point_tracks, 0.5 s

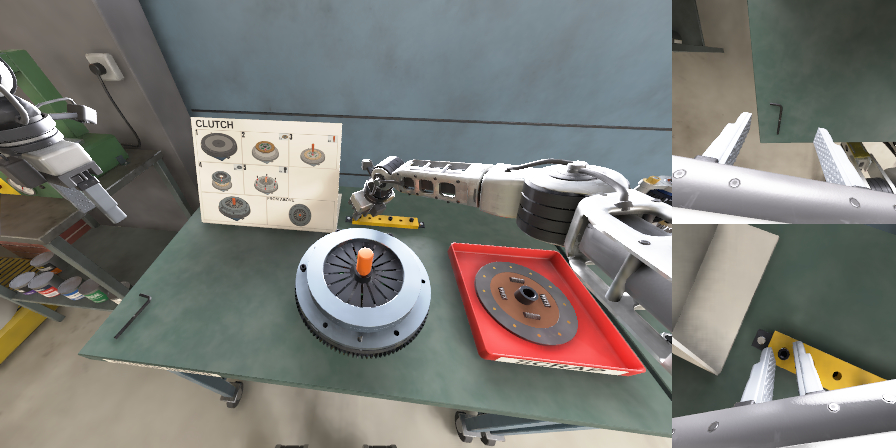R 75 -30 684, -21 40 89, 87 -35 36, 22. L -419 -26 396, 0 71 70, 94 24 -24, 72. Base. Head 0 45. Camera 494, 0 -71 -71
0: (373.7, 193.1, 0.577)
1: (353.7, 215.6, 0.677)
2: (365.1, 211.1, 0.692)
10: (33.6, 143.4, 0.312)
11: (116.4, 214.5, 0.385)
12: (80.9, 203.0, 0.407)
base: (0.000, 0.000, 0.000)
head: (0.001, 0.786)

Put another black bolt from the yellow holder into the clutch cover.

0: (373.5, 193.3, 0.577)
1: (356.5, 214.6, 0.681)
2: (362.0, 212.4, 0.688)
10: (33.5, 143.5, 0.312)
11: (116.3, 214.5, 0.385)
12: (80.8, 203.0, 0.407)
base: (0.000, 0.000, 0.001)
